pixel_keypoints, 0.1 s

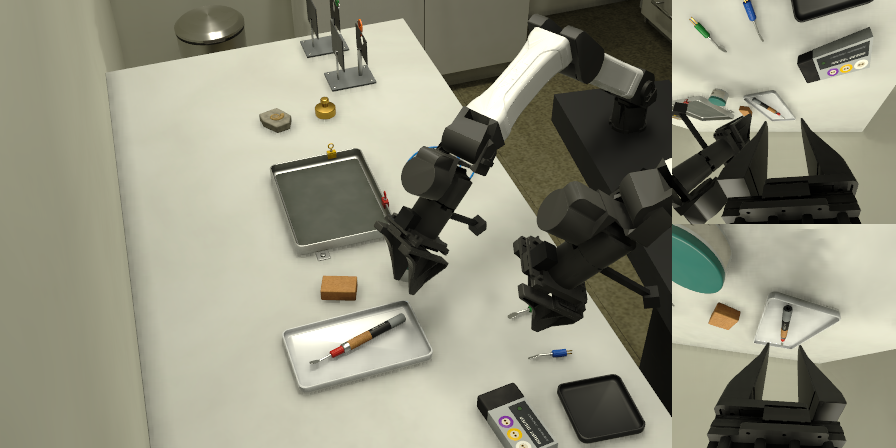R 115 92 1463, -51 83 24, 53 52 -67, 38. L 284 124 1284, -56 51 65, -4 77 -64, 44. Camera 1112, -6 -76 -65

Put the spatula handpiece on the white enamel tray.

R617468491567546491588576491 L763569500702657501697604499
